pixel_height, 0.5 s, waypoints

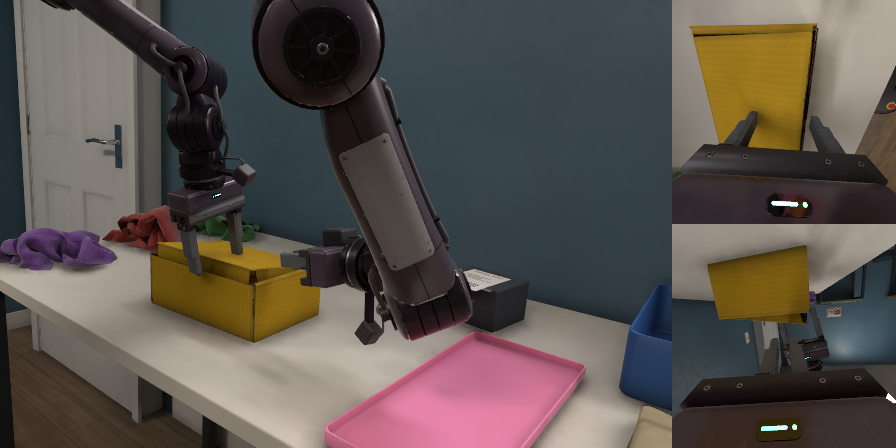R -49 197 729, -70 17 69, -70 0 -71, 14. L -181 222 811, 12 98 16, -61 20 -77, 75. Base. Camera 330, 1 19 98, 100 -6 0

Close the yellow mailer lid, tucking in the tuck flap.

R302247153500500501500 L215265092498500502499 B501500500
